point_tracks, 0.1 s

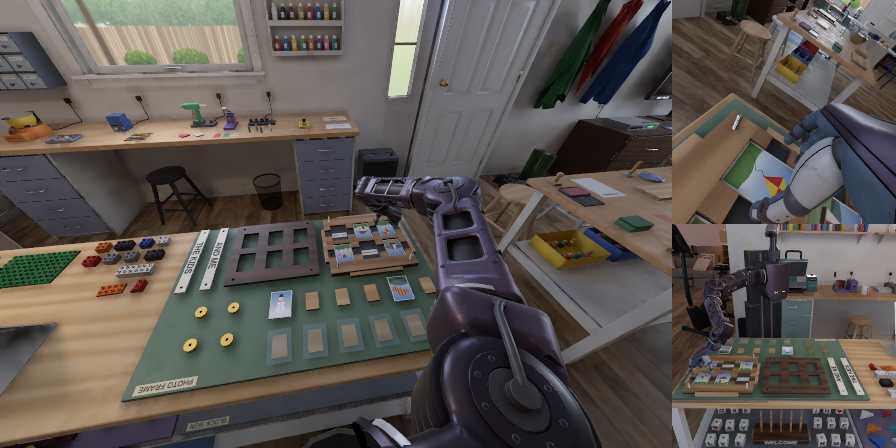R 178 -9 787, -2 60 80, 98 -13 12, 44, tips 12 0 104, 12 78 105, 5 36 62, -8 34 55, -19 34 48. Base. Camera 567, 0 -76 -66
0: (393.6, 196.5, 0.692)
1: (376.9, 221.5, 0.783)
2: (394.4, 219.2, 0.791)
3: (0.012, 0.000, 0.104)
4: (0.012, 0.078, 0.105)
5: (0.005, 0.036, 0.062)
6: (-0.008, 0.034, 0.055)
7: (-0.019, 0.034, 0.048)
base: (0.000, 0.000, 0.000)

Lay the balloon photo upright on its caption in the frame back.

0: (396.4, 193.6, 0.673)
1: (379.2, 222.1, 0.756)
2: (395.4, 217.4, 0.773)
4: (0.012, 0.077, 0.105)
7: (-0.018, 0.034, 0.049)
